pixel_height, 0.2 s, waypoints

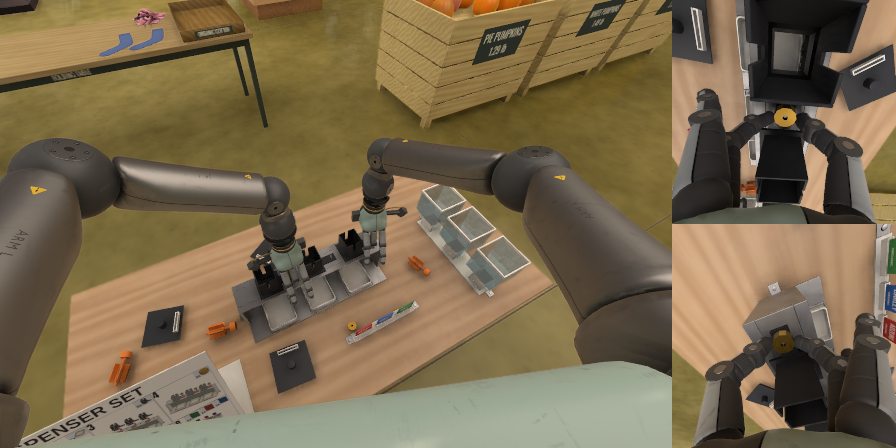R 100 713 476, -1 100 -2, 17 -2 -99, 22, tips 0 -21 145, 23 85 143, 0 18 147, -23 78 145. L -127 712 360, -1 100 -1, -46 0 89, 22, tips 0 22 145, 23 -81 145, 0 -18 146, -23 -87 141. Base. Camera 863, 0 80 60, 100 0 0

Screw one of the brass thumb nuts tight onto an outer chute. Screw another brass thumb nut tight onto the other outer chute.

R367237149500500500506t500495500i500505497m500506500r500508496 L290271150500500500505t500504500i500494496m500495500r500497498 B500500500
